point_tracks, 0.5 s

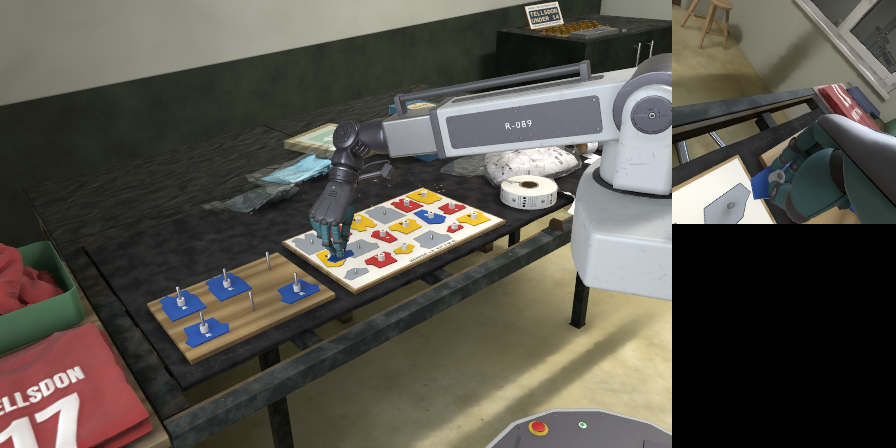R 8 51 1205, 7 90 44, -50 41 -76, 7, tips 15 37 122, 24 61 122, 6 57 123, -8 29 68, -17 30 60. Base. Camera 662, -8 -89 -44
0: (334.7, 194.8, 1.152)
1: (341.8, 244.4, 1.215)
2: (335.5, 250.1, 1.195)
3: (0.015, 0.037, 0.122)
4: (0.024, 0.061, 0.122)
5: (0.006, 0.057, 0.123)
6: (-0.008, 0.029, 0.068)
7: (-0.017, 0.030, 0.060)
base: (0.000, 0.000, 0.000)

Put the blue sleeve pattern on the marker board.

0: (349.9, 203.4, 1.179)
1: (355.8, 252.0, 1.239)
2: (351.4, 256.3, 1.224)
3: (0.014, 0.041, 0.121)
4: (0.023, 0.059, 0.122)
5: (0.006, 0.054, 0.122)
6: (-0.009, 0.029, 0.066)
7: (-0.016, 0.031, 0.060)
